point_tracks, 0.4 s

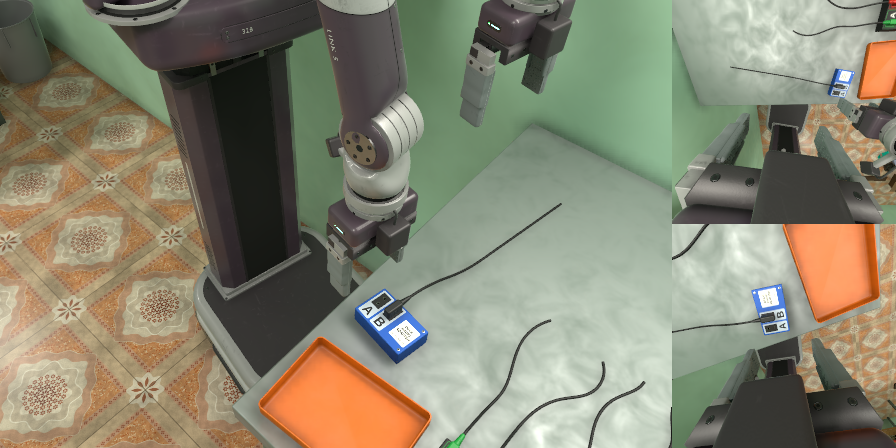R 40 52 739, -2 64 77, -79 46 -40, 76. L 198 -151 693, 0 65 76, -81 45 -38, 94. Camera 1519, 0 -65 -76
0: (373.0, 200.4, 0.647)
1: (395.2, 246.6, 0.758)
2: (336.2, 283.7, 0.720)
10: (529.0, -0.9, 0.601)
11: (468.3, 112.8, 0.671)
12: (536.1, 77.5, 0.715)

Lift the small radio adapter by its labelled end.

0: (381.6, 219.7, 0.681)
1: (402.8, 261.1, 0.791)
2: (346.8, 297.8, 0.753)
10: (529.1, -0.9, 0.602)
11: (468.3, 112.7, 0.671)
12: (536.1, 77.5, 0.715)
